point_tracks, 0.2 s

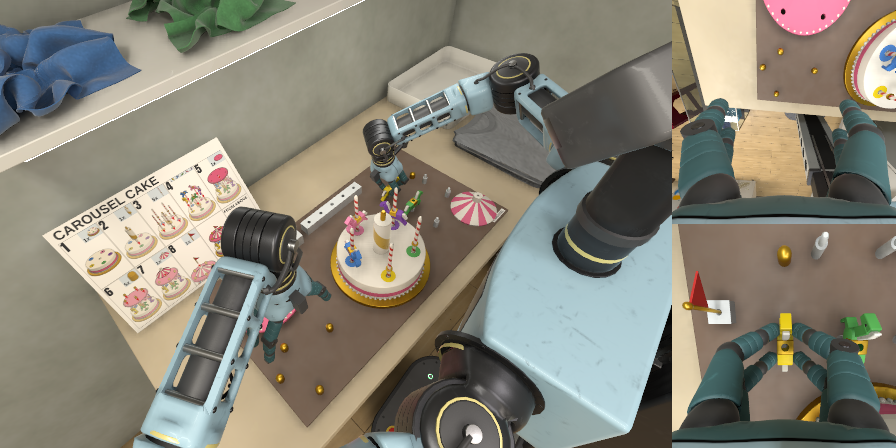R 162 -116 1041, 27 41 87, 70 54 -47, 9, tips 18 -11 132, 19 15 131, -19 18 131, -19 -15 131. L -74 153 580, 6 62 79, 65 -62 44, 112, tips 19 66 131, 19 -66 131, -19 -66 131, -19 66 131. Base. Camera 1664, -6 -61 -79
0: (383.8, 160.7, 0.936)
1: (386.1, 181.1, 1.048)
2: (393.8, 186.0, 1.034)
3: (0.018, -0.011, 0.132)
4: (0.019, 0.015, 0.131)
5: (-0.019, 0.018, 0.131)
6: (-0.019, -0.015, 0.131)
10: (276.0, 280.5, 0.485)
11: (316.9, 288.0, 0.608)
12: (260.1, 347.4, 0.551)
13: (0.019, 0.066, 0.131)
14: (0.019, -0.066, 0.131)
15: (-0.019, -0.066, 0.131)
16: (-0.019, 0.066, 0.131)
base: (0.000, 0.000, 0.000)

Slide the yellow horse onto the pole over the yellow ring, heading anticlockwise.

0: (384.2, 155.0, 0.920)
1: (387.9, 177.2, 1.029)
2: (393.2, 180.5, 1.019)
3: (0.018, -0.003, 0.127)
4: (0.019, 0.001, 0.125)
5: (-0.019, 0.003, 0.125)
6: (-0.019, 0.001, 0.125)
10: (276.1, 280.5, 0.485)
11: (316.9, 288.1, 0.608)
12: (260.1, 347.5, 0.550)
